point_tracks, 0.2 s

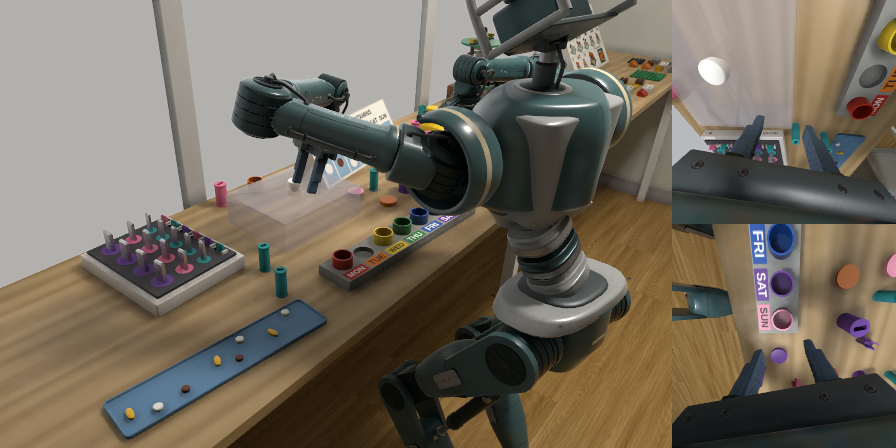R 304 -172 1374, 0 86 51, -85 -27 45, 54. L -69 -92 1238, -28 91 30, 56 41 -72, 54. Base. Camera 685, 0 -87 -50
0: (464.0, 106.4, 1.313)
1: (472.4, 156.7, 1.357)
2: (444.1, 150.3, 1.390)
10: (318.2, 129.9, 1.201)
11: (312.6, 187.9, 1.211)
12: (295.5, 176.1, 1.264)
base: (0.000, 0.000, 0.000)

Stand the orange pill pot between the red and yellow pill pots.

0: (464.0, 106.4, 1.313)
1: (472.5, 156.7, 1.357)
2: (444.1, 150.3, 1.390)
10: (308.2, 124.0, 1.237)
11: (298.7, 179.7, 1.250)
12: (287.4, 167.2, 1.308)
